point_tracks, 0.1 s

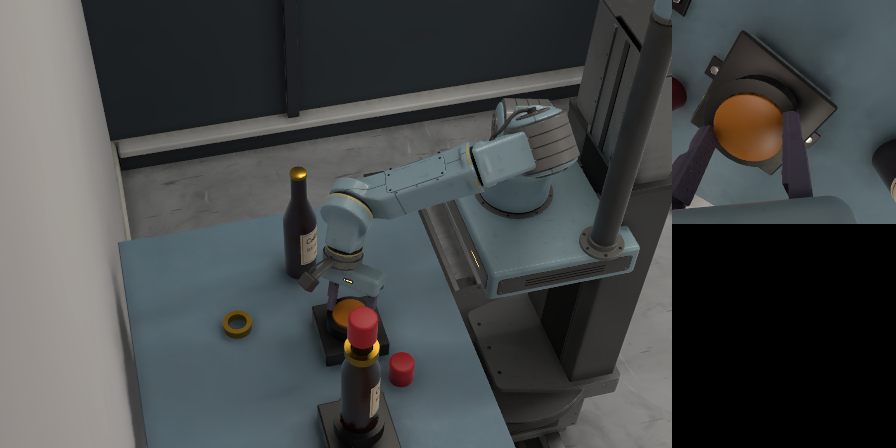R -2 138 1817, -14 86 50, -89 -32 31, 59. Base. Camera 1506, 0 -68 -74
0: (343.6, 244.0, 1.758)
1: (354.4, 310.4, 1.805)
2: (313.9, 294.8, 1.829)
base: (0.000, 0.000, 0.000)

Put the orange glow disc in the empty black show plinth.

0: (343.6, 244.0, 1.758)
1: (351.9, 309.4, 1.807)
2: (316.4, 295.7, 1.828)
